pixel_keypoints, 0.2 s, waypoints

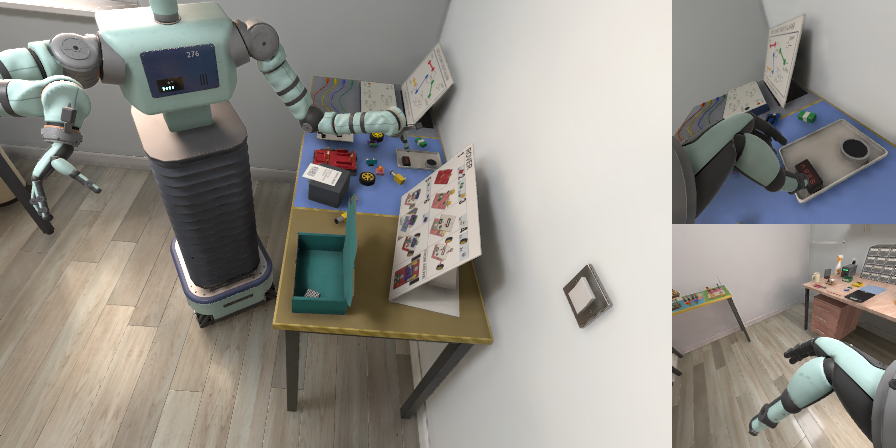R -519 -44 730, 49 85 21, -81 53 -26, 81, tips 13 -10 103, 18 89 104, 3 90 105. L 259 -294 1367, 39 62 68, -1 74 -67, 31, tips 13 -9 105, 13 -70 106, 5 -36 62. Base. Camera 1691, 9 -66 -74

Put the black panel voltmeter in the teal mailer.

R197384500 L560348512570395509568379514t500505500i500496500m500500500 B500500500
